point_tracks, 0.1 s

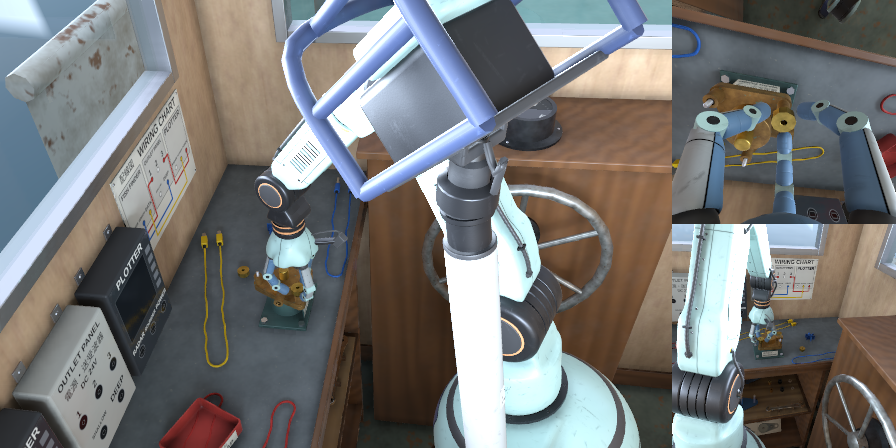R -75 123 1241, 6 76 65, -47 59 -65, 33, tips 0 -25 146, 21 12 146, -20 12 146. Base. Camera 1010, -5 -75 -66
0: (290.1, 240.3, 1.163)
1: (303.1, 277.0, 1.258)
2: (289.4, 294.8, 1.224)
3: (0.000, -0.025, 0.146)
4: (0.021, 0.012, 0.146)
5: (-0.020, 0.012, 0.146)
base: (0.000, 0.000, 0.000)

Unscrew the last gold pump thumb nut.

0: (290.5, 240.5, 1.162)
1: (308.0, 280.0, 1.251)
2: (284.5, 292.0, 1.230)
3: (0.000, -0.025, 0.147)
4: (0.022, 0.012, 0.146)
5: (-0.021, 0.013, 0.146)
